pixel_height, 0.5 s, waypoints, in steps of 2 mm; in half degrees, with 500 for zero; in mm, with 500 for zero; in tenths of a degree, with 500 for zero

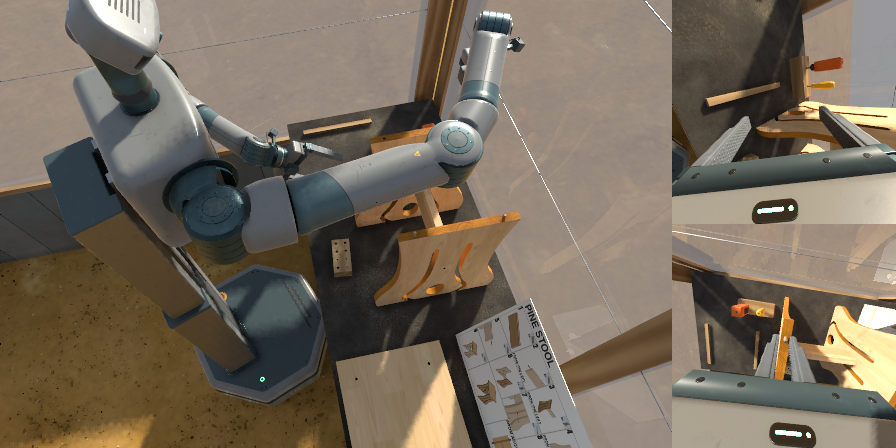R 305 908 822, 0 100 0, 19 0 -98, 19. L -84 1186 853, 77 62 16, 60 -79 12, 128. Base. Camera 2099, -4 88 48, 100 5 0

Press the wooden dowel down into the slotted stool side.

R462114588500500500500 L326169456500500499501 B499499500
